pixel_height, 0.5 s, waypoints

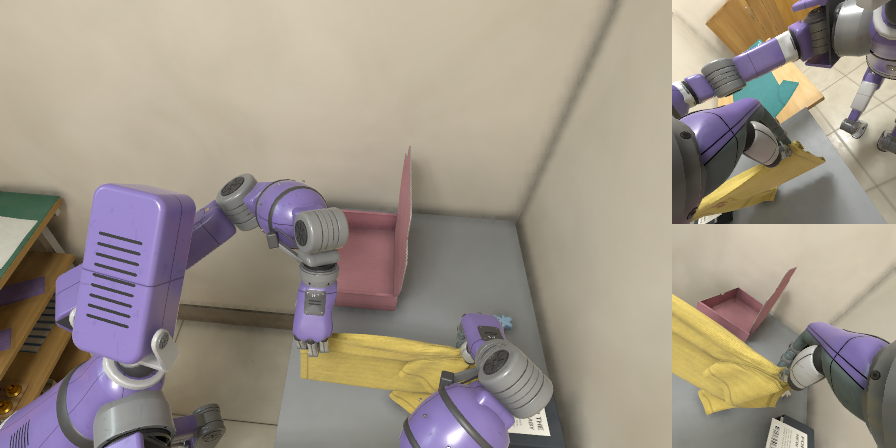R 234 753 376, 1 99 14, 10 -14 99, 0, tips 12 46 121, 20 58 125, 4 59 125, -12 53 122. L -40 752 404, 2 99 14, 9 -14 99, 0, tips 15 -44 122, 20 -58 125, 3 -55 124, -12 -52 121. Base. Camera 1002, 1 74 67, 100 -1 0

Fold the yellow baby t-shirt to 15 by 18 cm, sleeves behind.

R459345223507500499500t508531482i500477489m501489494r500500500 L311331223506500499500t506466480i500525489m501509496r500500500 B500500500
